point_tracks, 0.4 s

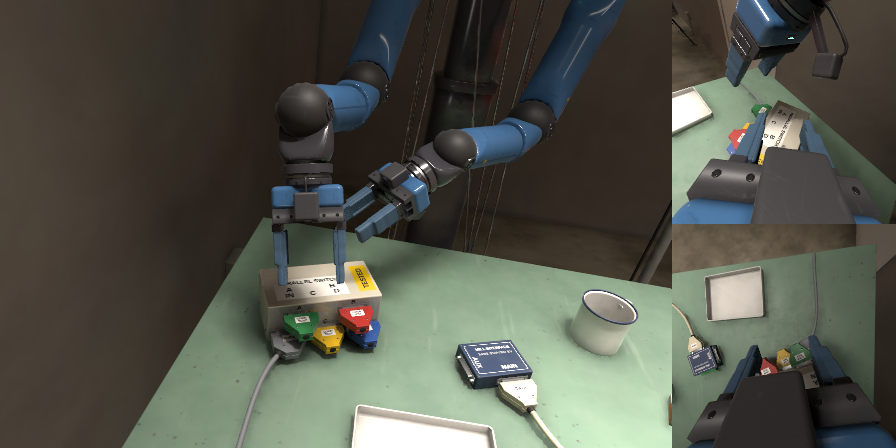R -34 70 680, 4 100 7, -100 4 2, 68. L 27 -1 792, -79 56 -25, -55 -47 69, 50. Camera 584, 10 -85 -51
0: (306.9, 186.7, 0.672)
1: (342.4, 272.5, 0.679)
2: (278.9, 274.7, 0.681)
10: (408.0, 182.3, 0.822)
11: (339.9, 212.5, 0.816)
12: (364.8, 232.9, 0.768)

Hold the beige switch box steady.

0: (305.2, 209.8, 0.690)
1: (339.7, 293.0, 0.698)
2: (278.0, 295.1, 0.700)
10: (404.5, 201.2, 0.841)
11: (337.9, 230.9, 0.835)
12: (362.1, 251.9, 0.787)
